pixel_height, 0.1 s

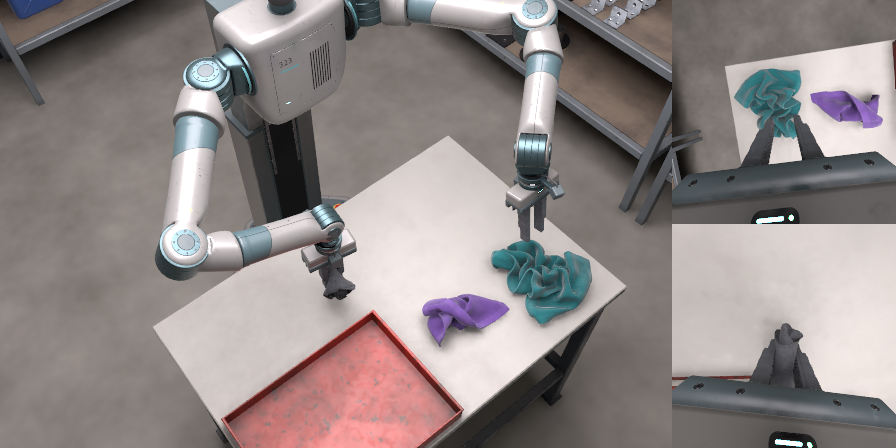R -101 1600 939, 0 100 0, 89 0 46, 27. L 398 1477 989, 13 98 -17, -79 0 -61, 37. Base. Camera 1690, -5 82 57, 100 6 0

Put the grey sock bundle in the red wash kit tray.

R332278096500500500499 L531230212 B500500500
